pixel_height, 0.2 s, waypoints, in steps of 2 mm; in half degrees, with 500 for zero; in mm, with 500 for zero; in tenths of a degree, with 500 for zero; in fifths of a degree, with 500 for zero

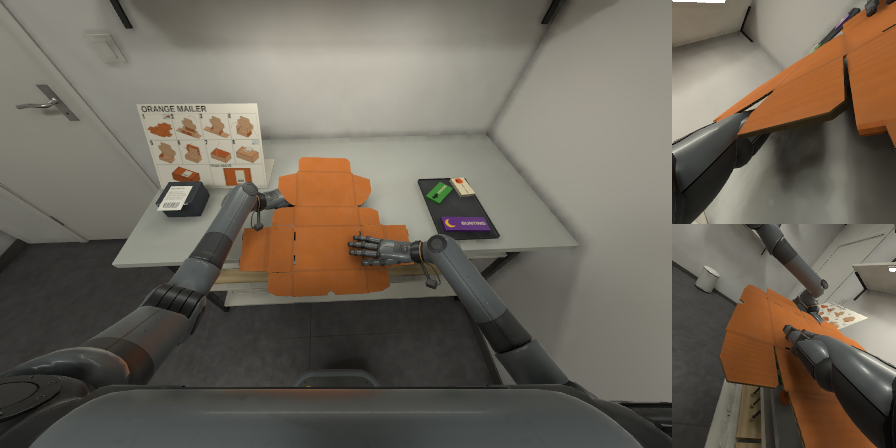R 131 659 351, -33 93 13, -89 -36 28, 29, tips 59 103 74, 33 143 96, 6 154 100, -22 146 95. L -171 641 574, 21 92 33, -77 37 -52, 28, tips 58 -103 74, 33 -143 96, 6 -153 101, -22 -144 97. Base. Head 0 52. Camera 1444, 0 79 62, 100 0 0

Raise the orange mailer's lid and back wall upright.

R375265391483501501499t500500500i500500499m500498502r500498503 L291206403502501499499t501500500i500500500m500501501r500500500 B500500500 E500500
